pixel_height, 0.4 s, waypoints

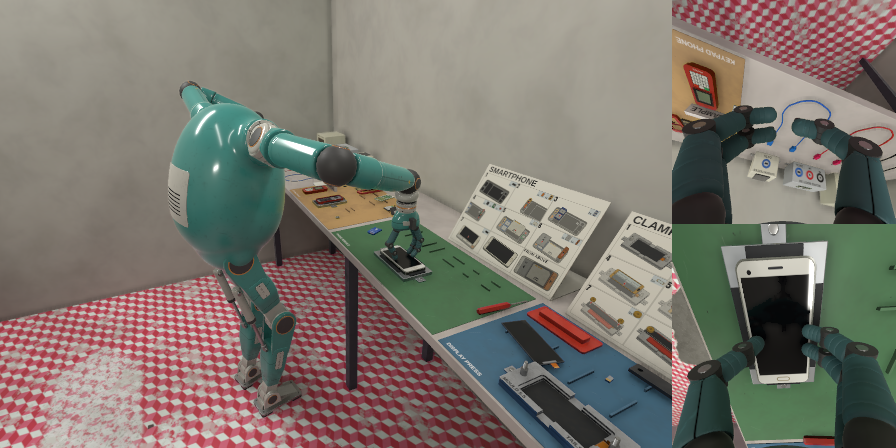R 201 586 1049, 1 100 0, 91 -1 41, 42, tips 0 -31 145, 12 28 147, -12 28 147. L -290 509 1839, 35 92 16, -66 12 75, 14, tips 0 16 129, 12 -15 131, -12 -15 131. Base. Camera 626, -1 42 91, 100 2 0

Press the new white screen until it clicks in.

R402255031500500500501t500501500i500502500m500502500 L278162117500500500499t500500500i500501500m500501500 B500500500
